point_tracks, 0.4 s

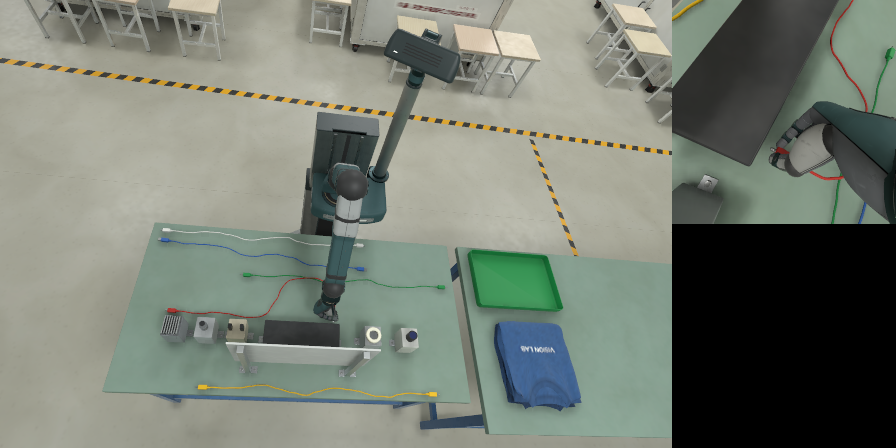R -13 361 1397, 47 61 64, -86 13 50, 3, tips 16 34 124, 17 58 124, 7 45 62. Base. Camera 2248, 14 -50 -85
0: (316.1, 302.6, 1.320)
1: (334.2, 317.2, 1.392)
2: (329.2, 317.2, 1.403)
3: (0.016, 0.034, 0.124)
4: (0.017, 0.058, 0.124)
5: (0.007, 0.045, 0.062)
base: (0.000, 0.000, 0.000)

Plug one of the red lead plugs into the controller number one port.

0: (316.0, 305.1, 1.315)
1: (334.0, 319.7, 1.387)
2: (329.5, 319.7, 1.397)
3: (0.018, 0.046, 0.119)
4: (0.018, 0.045, 0.119)
